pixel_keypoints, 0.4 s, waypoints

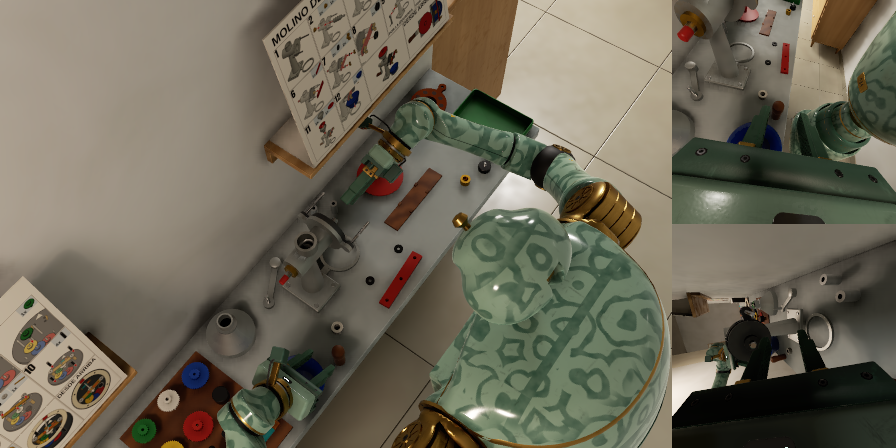R 28 -54 1611, -65 75 15, 21 -2 98, 38. L -34 254 1437, 53 -27 80, 78 52 -34, 39. Base. Camera 2315, -7 -47 -88

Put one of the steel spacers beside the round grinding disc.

R546397489508465518513450511 L442751500
